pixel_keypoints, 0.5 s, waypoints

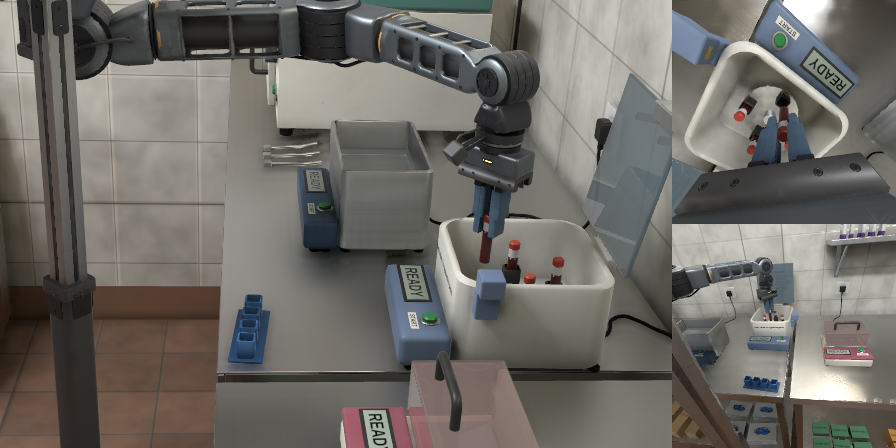R 224 2 1540, -5 90 42, -76 -31 57, 15. Camera 1705, 5 -90 -42

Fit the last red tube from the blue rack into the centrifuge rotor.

R657433512657550513640540511
